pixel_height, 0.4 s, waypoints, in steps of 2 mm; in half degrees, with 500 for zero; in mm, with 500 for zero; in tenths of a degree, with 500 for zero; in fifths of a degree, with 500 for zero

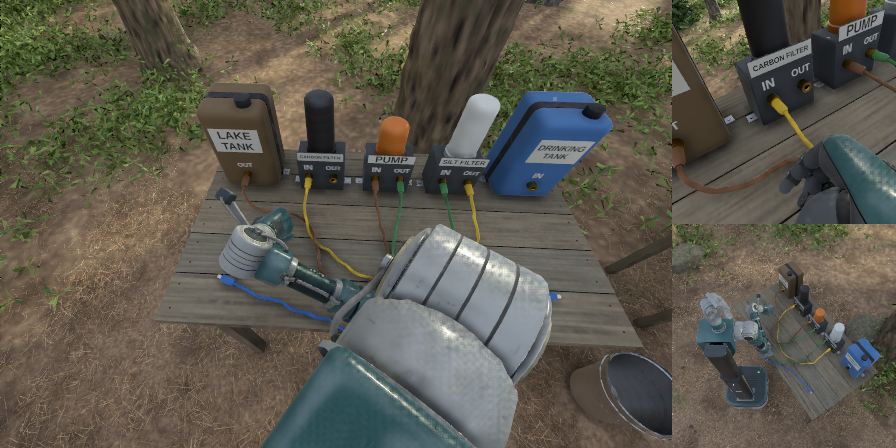R -181 559 382, -51 74 44, 76 14 64, 19, tips 15 23 124, 15 71 126, 6 43 74, -10 40 66, -22 39 59. Base. Head -53 56. Camera 1461, 0 83 56, 100 0 0

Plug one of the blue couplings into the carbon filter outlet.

R240254441510446489501t500500501i500500500m500500500r500500500l500500499 B500500500
